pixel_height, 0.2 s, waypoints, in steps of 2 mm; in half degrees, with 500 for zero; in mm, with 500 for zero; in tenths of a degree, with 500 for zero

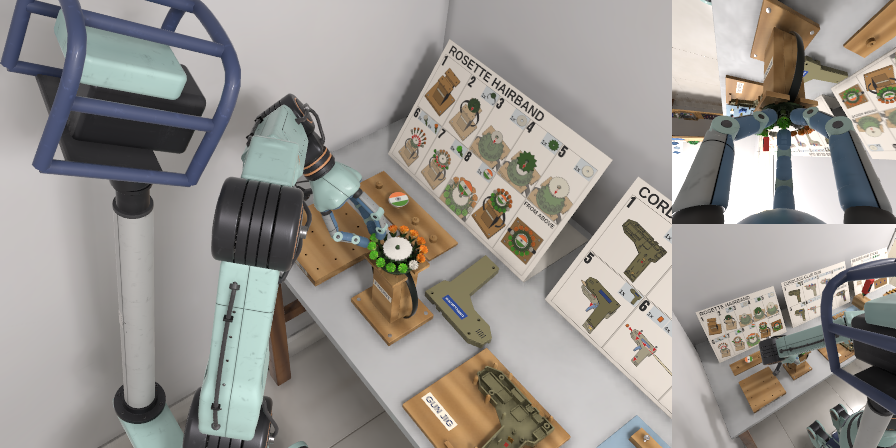R 59 955 785, 57 76 -31, 76 -35 55, 19, tips 0 -18 146, 15 8 146, -16 9 147. Base. Camera 1959, 0 76 65, 100 0 0

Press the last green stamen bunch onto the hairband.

R369229505501501505506t500497500i503502500m497501500
